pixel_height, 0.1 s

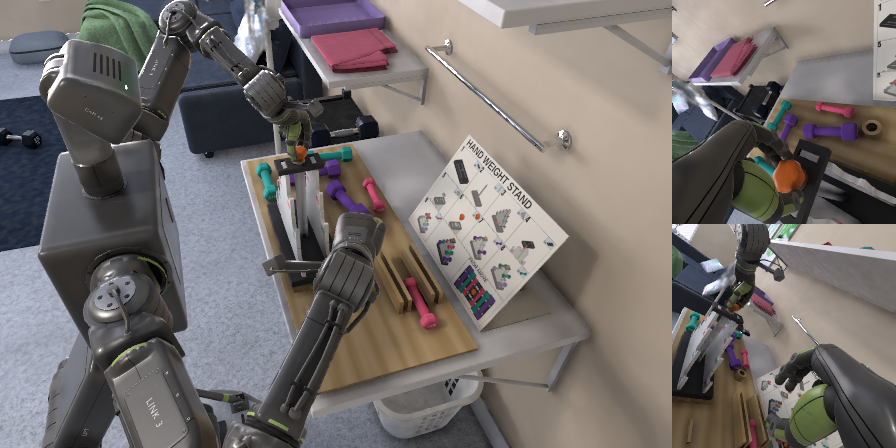R 24 595 611, 8 88 47, 15 -47 87, 35, tips 15 22 124, 24 72 125, 6 72 125, -10 40 66, -21 39 60. L -93 639 997, 0 100 0, -35 0 -94, 34, tips 16 -22 124, 24 -71 125, 6 -72 125, -10 -40 61, -21 -40 56. Base. Camera 953, 0 66 75, 100 1 0

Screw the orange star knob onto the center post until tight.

R350249359500500500501t500500500i500500500m500500500l500500500 L296149314500553500485t500488498i499508498m500506499r500500498l500500499 B500500500
